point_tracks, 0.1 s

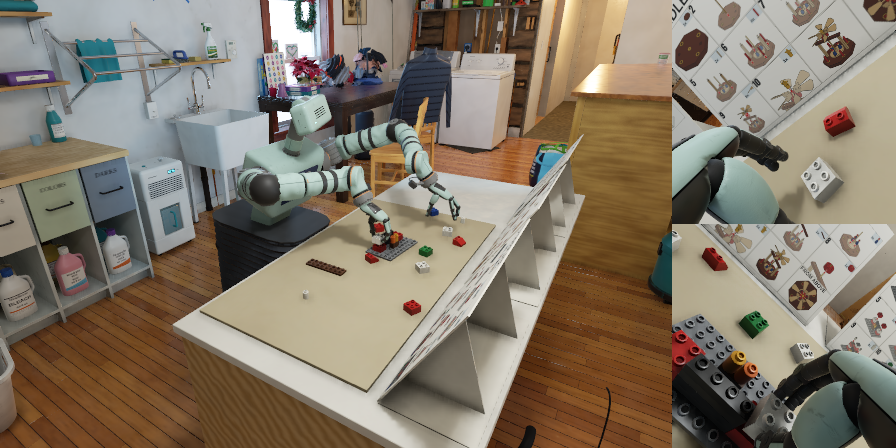R 136 40 1343, 3 91 42, 75 26 -61, 25, tips 12 20 104, 19 58 105, 4 58 105. L 362 -30 1462, 2 91 42, -95 -11 29, 79, tips 13 7 104, 20 -84 106, 5 -84 105. Base. Camera 1459, -2 -91 -41
0: (378.7, 200.3, 1.292)
1: (372.5, 233.7, 1.357)
2: (384.1, 237.7, 1.329)
3: (0.012, 0.020, 0.104)
4: (0.019, 0.058, 0.105)
5: (0.004, 0.058, 0.105)
10: (443.7, 181.0, 1.412)
11: (426.2, 212.7, 1.477)
12: (455.6, 215.8, 1.448)
13: (0.013, 0.007, 0.104)
14: (0.020, -0.084, 0.106)
15: (0.005, -0.084, 0.105)
base: (0.000, 0.000, 0.000)

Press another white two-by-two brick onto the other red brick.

0: (379.3, 201.0, 1.294)
1: (374.9, 234.8, 1.355)
2: (382.8, 237.6, 1.336)
3: (0.016, 0.051, 0.091)
4: (0.017, 0.040, 0.099)
5: (0.004, 0.043, 0.099)
10: (444.5, 182.1, 1.411)
11: (430.0, 214.2, 1.472)
12: (453.2, 216.6, 1.449)
13: (0.013, -0.006, 0.105)
14: (0.020, -0.076, 0.105)
15: (0.005, -0.073, 0.105)
